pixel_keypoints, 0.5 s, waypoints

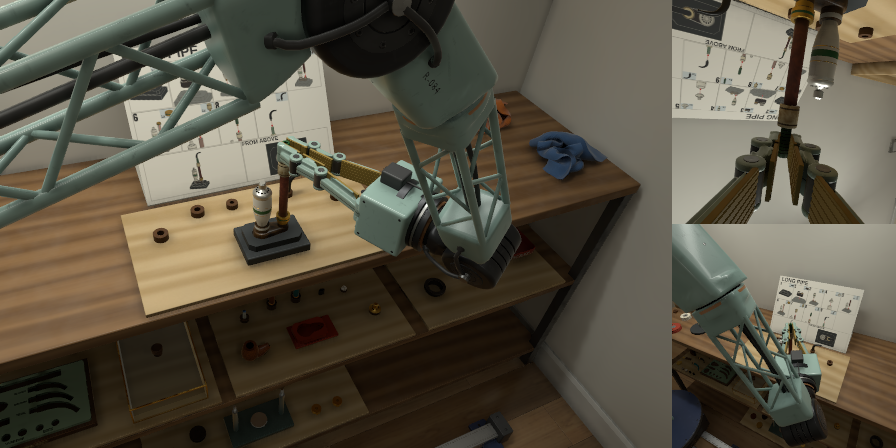R -69 -117 877, -81 -45 37, -57 51 -64, 12. Camera 732, 9 -74 -67

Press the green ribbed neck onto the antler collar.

R517434495461385492453393500
